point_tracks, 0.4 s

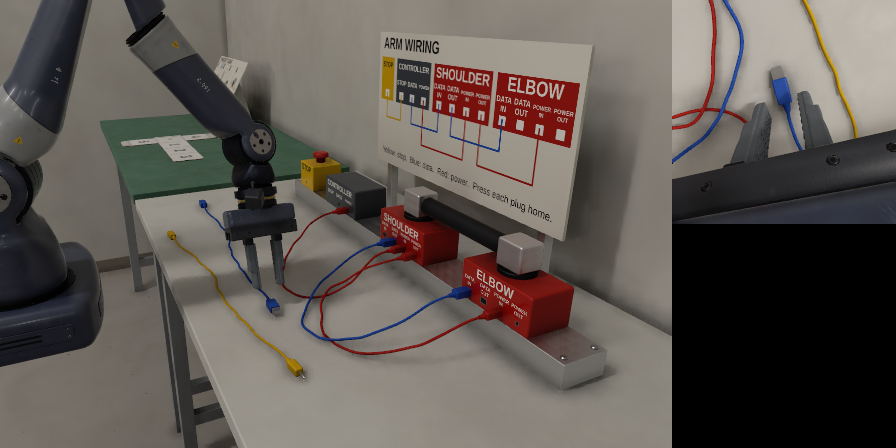R -113 91 929, 13 99 7, -91 15 -38, 29. Base. Camera 467, 0 -93 -36
0: (256.9, 206.5, 0.920)
1: (280.9, 275.3, 0.938)
2: (252.8, 280.8, 0.920)
base: (0.000, 0.000, 0.000)

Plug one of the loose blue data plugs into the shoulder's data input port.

0: (257.6, 208.5, 0.922)
1: (281.6, 277.2, 0.940)
2: (253.5, 282.7, 0.921)
